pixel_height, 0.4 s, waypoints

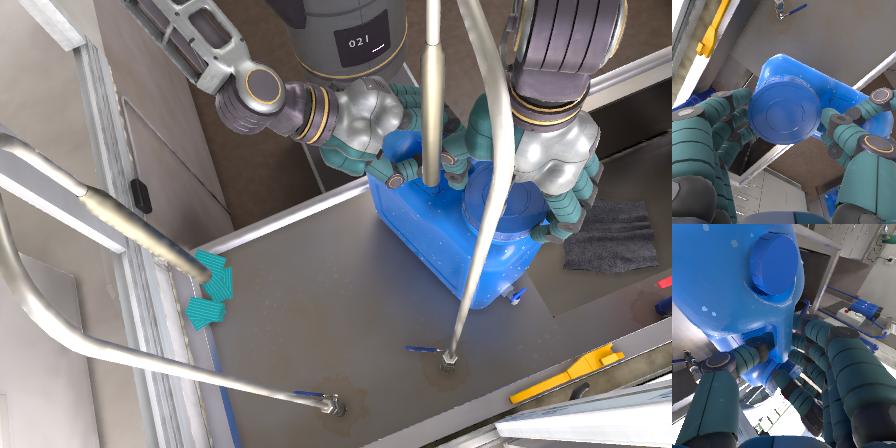R 55 746 445, 75 66 10, 56 -71 43, 16, tips 0 -25 231, 37 9 233, 0 19 234, -37 20 234. L 144 719 336, -1 100 0, -89 -1 46, 125, tips 0 78 231, 37 -64 235, 0 -75 235, -37 -65 234. Camera 1128, -16 91 39, 99 17 0

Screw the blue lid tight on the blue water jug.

R440148381501500501485t500517493i500498499m500487494r500489496 L508195410499497499505t500503500i500498500m500498500r500498500
